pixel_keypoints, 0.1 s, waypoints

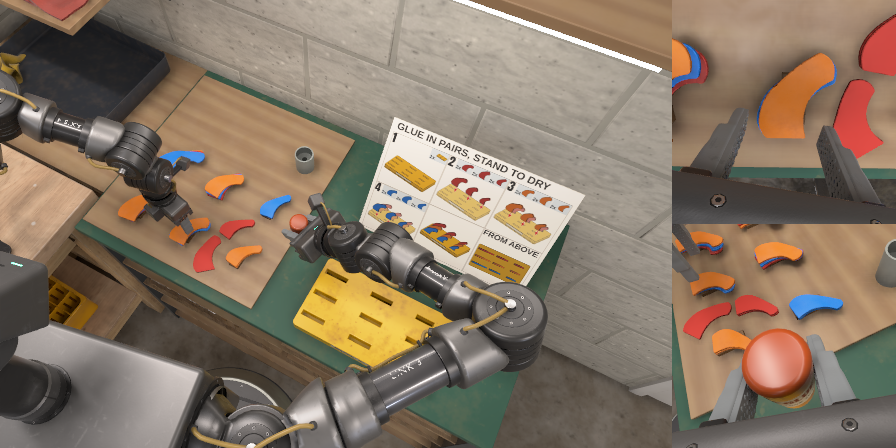R -88 6 1064, -57 -18 80, 67 -66 33, 39. L -374 -8 1160, -1 45 90, 77 58 -28, 59. Base. Camera 1116, 1 -44 -90

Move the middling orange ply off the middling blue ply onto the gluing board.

R489519499450514501466491498 L331465522357515520334487519 B500500500
